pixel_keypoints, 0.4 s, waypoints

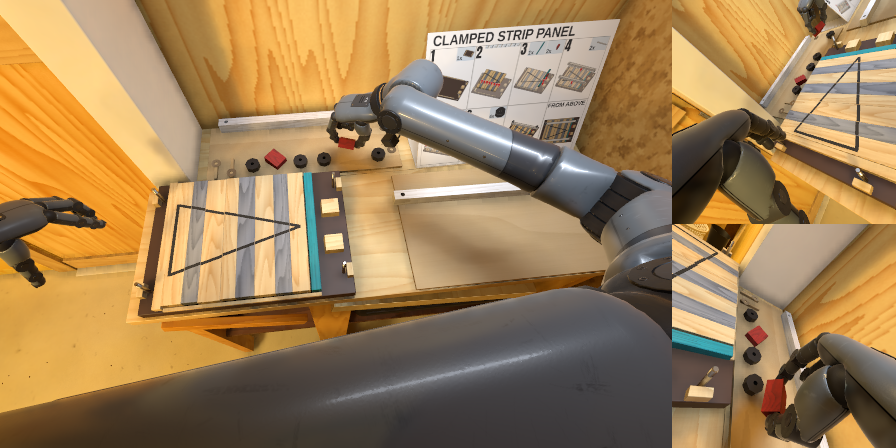R 26 -193 728, -4 34 94, -90 -41 11, 18, tips 16 22 123, 25 68 125, 6 44 65, -13 41 58. L -443 40 525, 0 44 90, -44 80 -40, 96, tips 17 13 122, 29 -106 123, 6 -107 125, -18 -107 121. Base. Head -12 63. Camera 678, 0 -45 -89

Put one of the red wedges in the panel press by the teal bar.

R516306492509386461501378466t502510498i499490497m500501498r500501499 L162484499 E499499
